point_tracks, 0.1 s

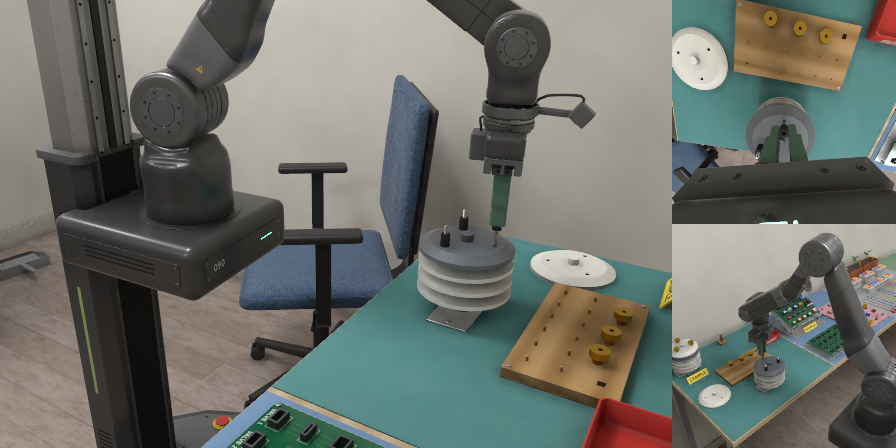R 220 -13 853, 0 92 39, -29 37 -88, 12. Base. Camera 480, 0 -92 -39
0: (507.2, 126.3, 0.806)
1: (498.3, 209.2, 0.867)
2: (496.9, 217.5, 0.839)
base: (0.000, 0.000, 0.000)

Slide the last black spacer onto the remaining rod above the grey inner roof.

0: (505.5, 141.4, 0.813)
1: (496.9, 222.9, 0.873)
2: (495.6, 230.9, 0.847)
